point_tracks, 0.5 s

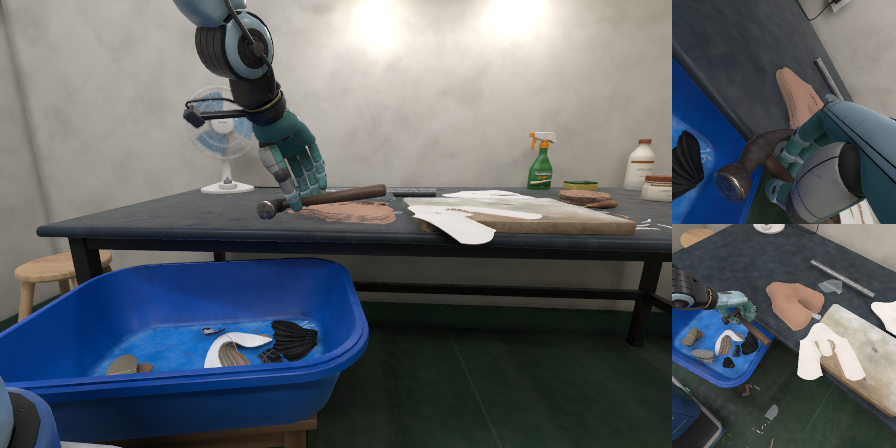R -69 -40 578, 34 92 21, 0 -23 97, 10, tips 22 46 145, 24 75 149, 5 73 148, -15 69 144, -33 72 130. Camera 865, -1 -97 -23
0: (272.3, 136.8, 0.552)
1: (296.2, 202.2, 0.563)
2: (298.2, 199.6, 0.592)
3: (0.022, 0.046, 0.145)
4: (0.024, 0.075, 0.149)
5: (0.005, 0.073, 0.148)
6: (-0.015, 0.069, 0.144)
7: (-0.033, 0.072, 0.130)

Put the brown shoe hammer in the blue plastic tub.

0: (193.6, 164.3, 0.521)
1: (223.7, 231.1, 0.544)
2: (225.5, 228.3, 0.564)
3: (0.022, 0.078, 0.129)
4: (0.024, 0.050, 0.140)
5: (0.006, 0.065, 0.144)
6: (-0.014, 0.067, 0.143)
7: (-0.033, 0.073, 0.130)
